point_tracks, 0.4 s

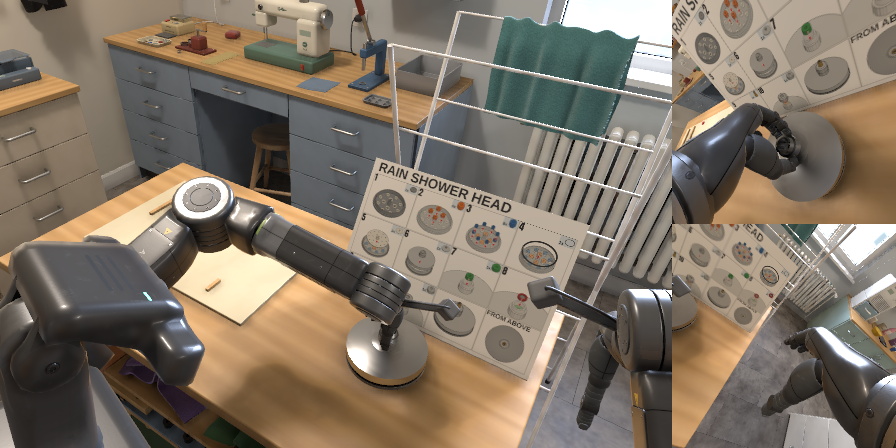R 314 192 596, -4 81 58, 55 -47 69, 96, tips 15 -12 123, 21 106 124, 4 106 125, -13 107 122, -28 104 102. L 95 200 903, -3 81 59, -22 57 -79, 32, tips 15 -20 124, 24 -68 125, 6 -67 126, -10 -40 66, -22 -39 60. Base. Camera 748, 3 -81 -58
0: (632.2, 311.4, 0.526)
1: (584.4, 417.0, 0.556)
2: (602.1, 350.2, 0.636)
3: (0.015, -0.012, 0.123)
4: (0.021, 0.106, 0.124)
5: (0.004, 0.106, 0.125)
6: (-0.013, 0.107, 0.122)
7: (-0.028, 0.104, 0.102)
10: (393.5, 283.8, 0.832)
11: (384.8, 342.6, 0.882)
12: (388.7, 321.4, 0.923)
13: (0.015, -0.020, 0.124)
14: (0.024, -0.068, 0.125)
15: (0.006, -0.067, 0.126)
16: (-0.010, -0.040, 0.066)
17: (-0.022, -0.039, 0.060)
base: (0.000, 0.000, 0.000)

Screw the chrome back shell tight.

0: (631.7, 311.2, 0.527)
1: (584.1, 416.8, 0.557)
2: (601.9, 350.2, 0.637)
10: (393.7, 284.9, 0.834)
11: (379.3, 336.5, 0.897)
12: (394.1, 329.4, 0.912)
13: (0.016, -0.036, 0.121)
14: (0.023, -0.061, 0.124)
15: (0.006, -0.061, 0.123)
16: (-0.010, -0.040, 0.063)
17: (-0.021, -0.039, 0.057)
